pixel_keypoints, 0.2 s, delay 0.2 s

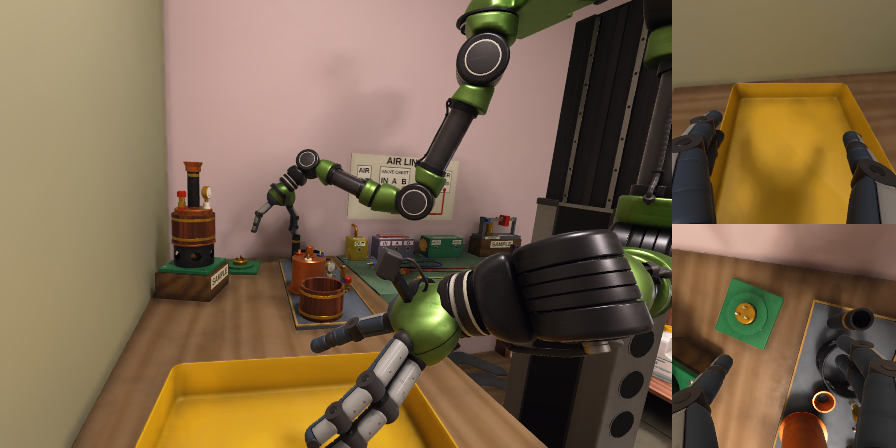R -199 14 1064, -26 90 36, 83 1 56, 114, tips 0 -66 146, 12 65 147, -12 65 147. L -10 156 326, -85 53 1, -9 -15 98, 126, tips 0 75 145, 12 -74 147, -12 -74 147. Base. Camera 361, 6 -98 -18

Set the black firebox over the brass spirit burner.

R485461487454511476485505510t500500500i500501500m500501500 L591638500 B500500500
